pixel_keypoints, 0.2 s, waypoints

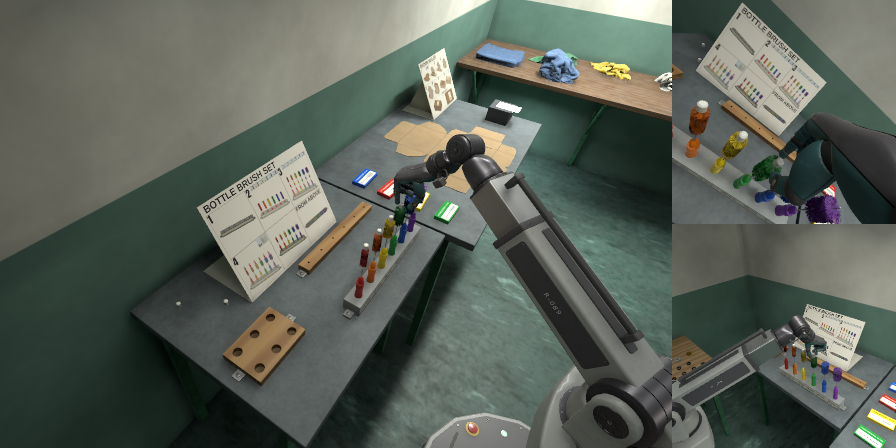R 185 -57 1039, -5 75 66, -83 -40 39, 8, tips 15 29 122, 15 66 123, 6 36 87, -8 31 78, -18 32 70. Base. Camera 874, 6 -75 -66

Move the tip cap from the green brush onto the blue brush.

R574412498570470500563465497t500506500i500498499m500500499r500500500l500500500 B500500500
